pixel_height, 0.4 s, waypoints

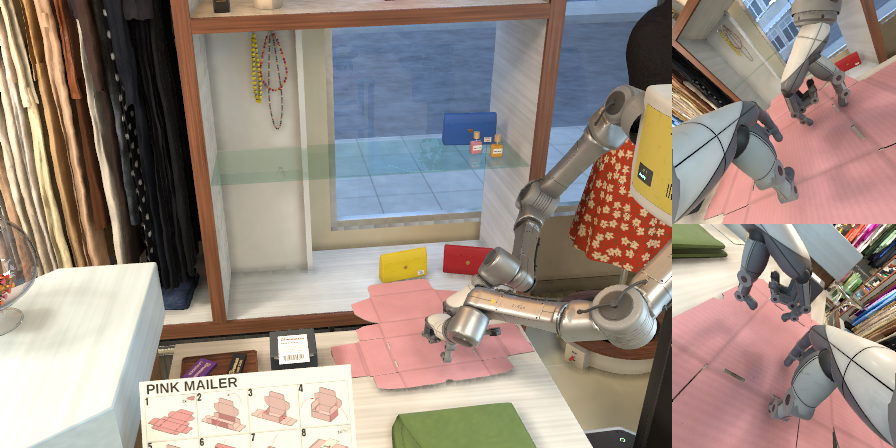R 309 1101 1491, 0 100 0, -99 0 -14, 38, tips 12 13 133, 14 88 135, 7 47 77, -11 44 69. L 241 1074 1403, -11 97 23, 30 25 -92, 28, tips 15 -20 122, 17 -82 123, 6 -47 80, -11 -44 71. Base. Camera 1118, -1 45 89, 100 3 0

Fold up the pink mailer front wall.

R458339000500500499498t500501501i502499501m500500499r500500500 L451356043493534497500t500499500i500500500m500500500r500500500 B500500500
